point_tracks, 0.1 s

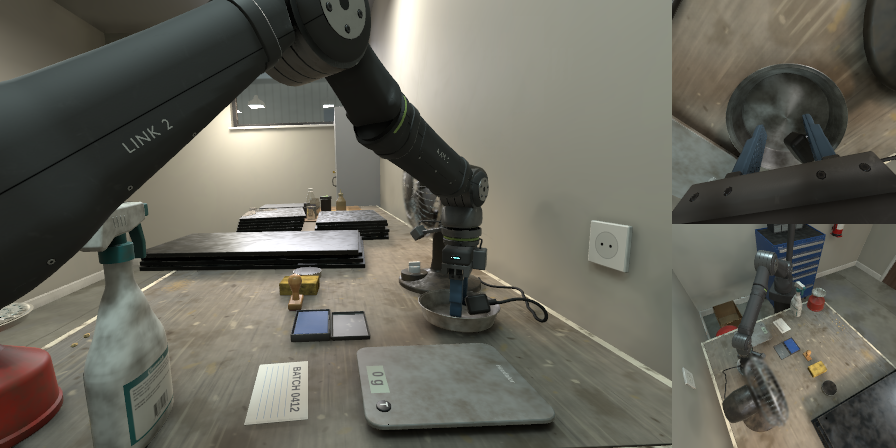R 239 155 631, 3 99 16, 49 -15 86, 52. Camera 291, -3 -99 -14
0: (459.9, 242.6, 0.611)
1: (454.3, 310.0, 0.600)
2: (460.5, 296.4, 0.662)

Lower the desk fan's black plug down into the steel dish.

0: (460.2, 229.1, 0.608)
1: (454.6, 296.5, 0.596)
2: (460.8, 284.1, 0.658)
